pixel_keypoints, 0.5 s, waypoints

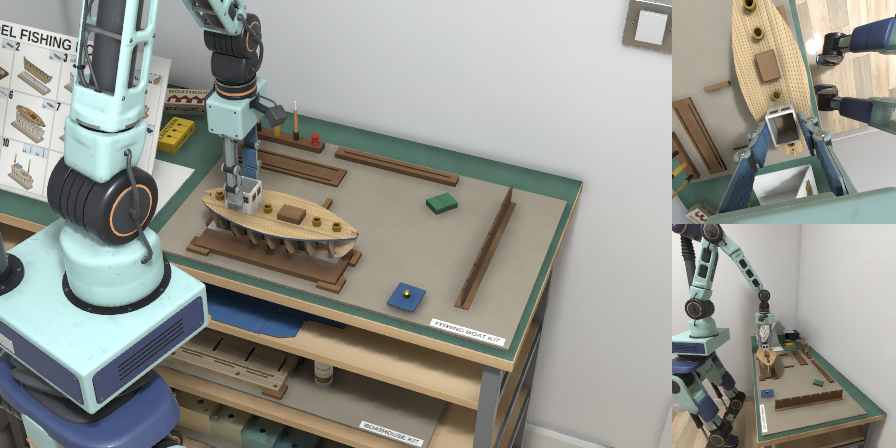R -152 -66 1763, 0 77 64, -39 59 -71, 45. Camera 2017, 0 -77 -64

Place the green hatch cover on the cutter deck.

R404331492417405493398440491
